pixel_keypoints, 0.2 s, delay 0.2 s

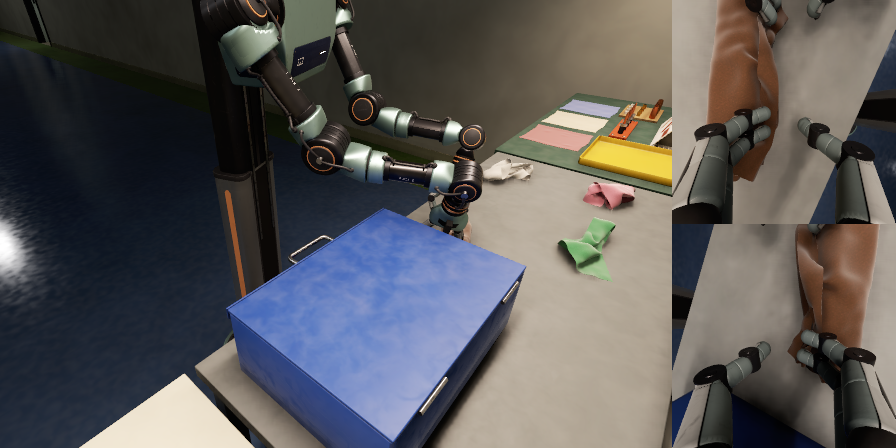R 265 52 1041, -8 62 78, 96 27 -12, 31, tips 0 -24 145, 12 27 148, -12 22 147. L 312 -20 1147, -28 93 24, -93 -32 15, 29, tips 0 24 145, 12 -23 146, -12 -22 146. Base. Camera 1458, 0 -84 -54

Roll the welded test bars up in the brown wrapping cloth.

R621475482595514485617523485t500499500i500498499m500501500 L626421487601476488621485487t500500500i500499500m500499500 B500500500
